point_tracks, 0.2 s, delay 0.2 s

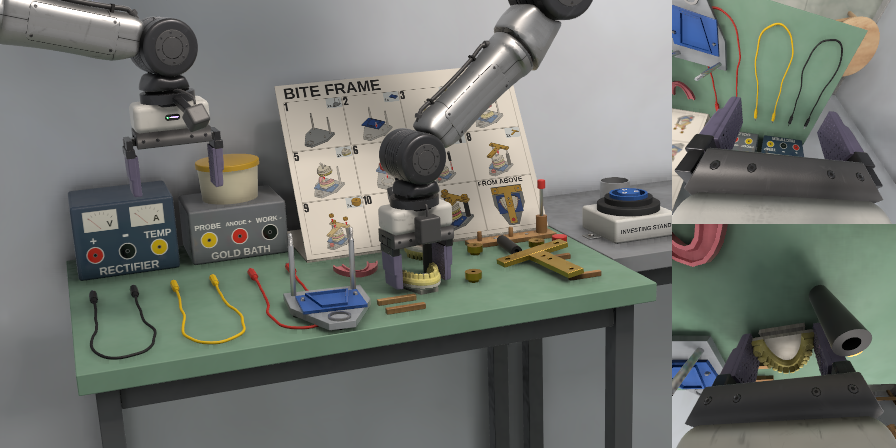R 119 72 1494, 7 96 26, 92 -16 36, 66. L -208 -57 1344, 6 96 26, -95 14 -27, 94. Base. Camera 1337, -6 -96 -26
0: (413.1, 191.8, 1.463)
1: (390.3, 277.8, 1.478)
2: (443.3, 267.2, 1.509)
10: (165.6, 87.2, 1.312)
11: (131.3, 184.8, 1.328)
12: (218.4, 173.8, 1.359)
base: (0.000, 0.000, 0.000)

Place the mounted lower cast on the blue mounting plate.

0: (411.6, 164.5, 1.452)
1: (391.6, 250.8, 1.469)
2: (439.4, 241.8, 1.497)
10: (165.7, 87.2, 1.312)
11: (131.3, 184.7, 1.328)
12: (218.5, 173.8, 1.359)
